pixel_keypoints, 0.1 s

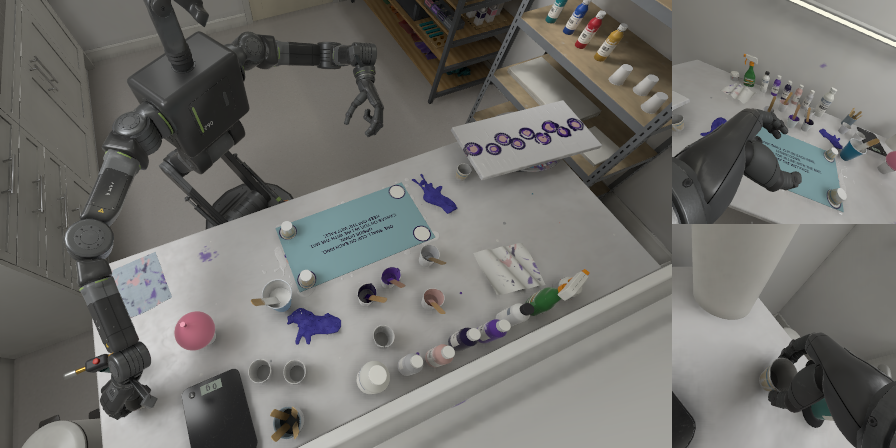R -555 489 932, 0 46 89, -73 61 -32, 43, tips 15 15 125, 24 74 126, 7 73 126, -10 40 66, -22 39 59. L 69 -301 1035, -48 85 20, -81 -52 27, 63, tips 15 -8 125, 24 -86 125, 6 -86 125, -10 -40 66, -22 -39 60. Base. Camera 1097, 0 -46 -89

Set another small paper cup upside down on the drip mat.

R275761499308751496293770502t501508498i500499499m500499499r500500497l501500497 L541299500511345499531361501t500497500i500504500m500503500r500500500l500500500
